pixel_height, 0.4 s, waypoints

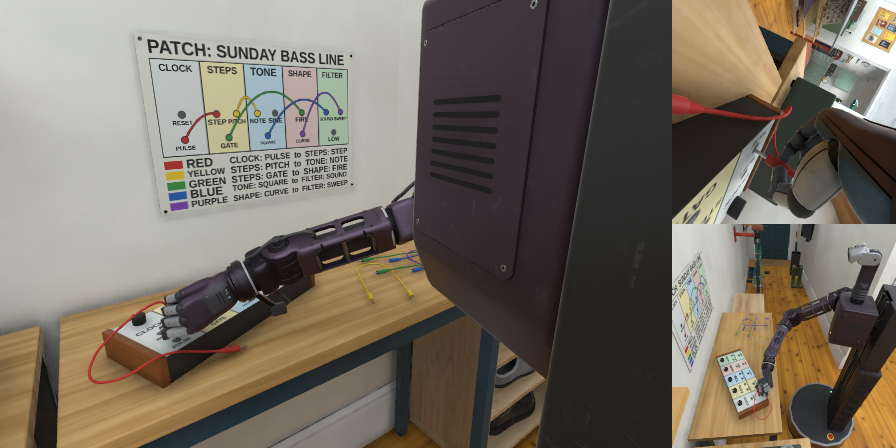R -263 303 509, -89 36 28, -27 7 -96, 0, tips 15 29 90, 16 46 92, 6 37 52, -9 36 47, -18 35 43. Base. Camera 378, 0 28 96, 100 2 0

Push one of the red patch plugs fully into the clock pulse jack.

R168324072500500500499t500505497i501495497m500500500r500500500l500500500 B500500500
